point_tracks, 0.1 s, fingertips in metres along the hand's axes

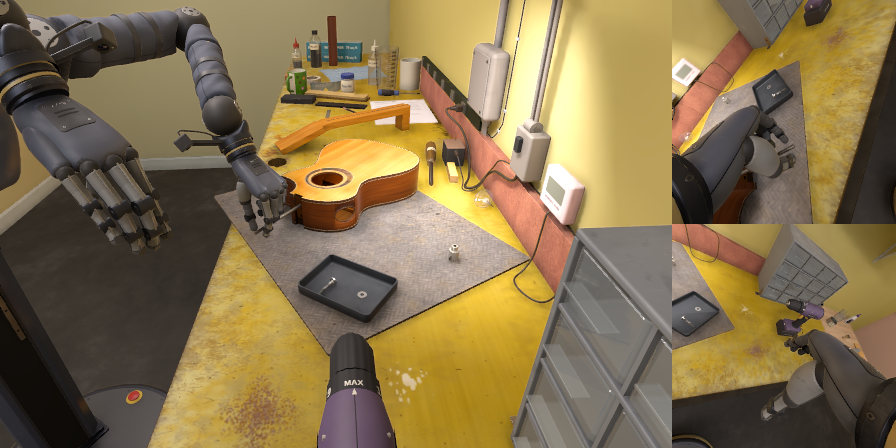R -234 -7 471, 4 84 53, 84 26 -47, 96, tips 15 -12 123, 21 106 124, 4 106 125, -13 107 122, -28 104 102. L -147 8 816, -3 88 47, -78 -31 54, 9, tips 15 -30 124, 15 -64 125, 7 -43 70, -10 -40 64, -22 -41 57. Camera 495, -4 -84 -53
0: (86.9, 110.5, 0.407)
1: (94.4, 204.4, 0.498)
2: (158.3, 230.9, 0.444)
3 thumb: (0.015, -0.012, 0.123)
4 index: (0.021, 0.106, 0.124)
5 middle: (0.004, 0.106, 0.125)
6 ring: (-0.013, 0.107, 0.122)
7 little: (-0.028, 0.104, 0.102)
10: (255.6, 168.3, 0.760)
11: (253.8, 224.7, 0.824)
12: (264.0, 229.4, 0.808)
13 thumb: (0.015, -0.030, 0.124)
14 index: (0.015, -0.064, 0.125)
15 middle: (0.007, -0.043, 0.070)
16 ring: (-0.010, -0.040, 0.064)
17 little: (-0.022, -0.041, 0.057)

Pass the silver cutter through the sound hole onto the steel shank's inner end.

0: (86.9, 110.4, 0.407)
1: (94.5, 204.3, 0.498)
2: (158.4, 230.8, 0.444)
10: (255.5, 168.3, 0.760)
11: (253.8, 224.7, 0.824)
12: (264.0, 229.5, 0.808)
14 index: (0.015, -0.063, 0.125)
15 middle: (0.007, -0.044, 0.074)
16 ring: (-0.010, -0.040, 0.065)
